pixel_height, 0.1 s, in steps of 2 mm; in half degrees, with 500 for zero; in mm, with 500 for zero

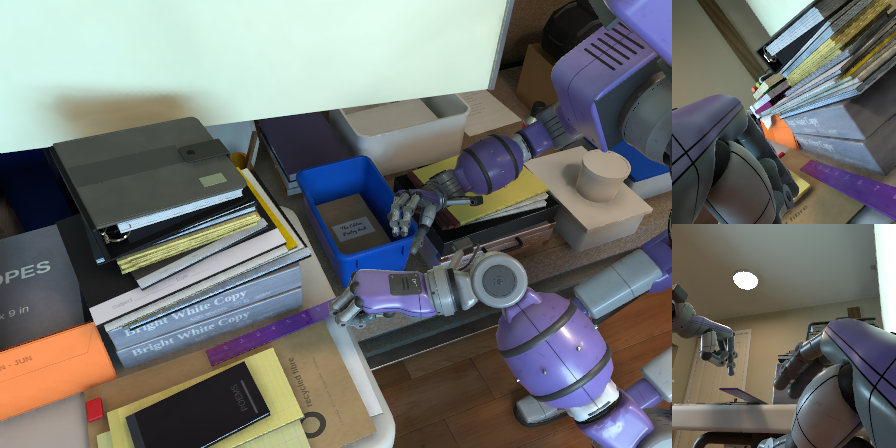R 132 762 708, -33 25 -91, -49 -87 -7, 45, tips 15 17 125, 24 77 125, 7 77 125, -10 40 66. L 7 656 455, -58 82 -2, 81 58 3, 0, tips 21 -44 80, 18 -46 124, 6 -44 74, -10 -40 66. Camera 1471, 0 71 70, 100 0 0

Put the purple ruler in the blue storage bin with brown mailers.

R396240360495490515499t500500500i500500500m500500500r500500500 L358331416500500500500t500499500i500498501m500500500r500500500
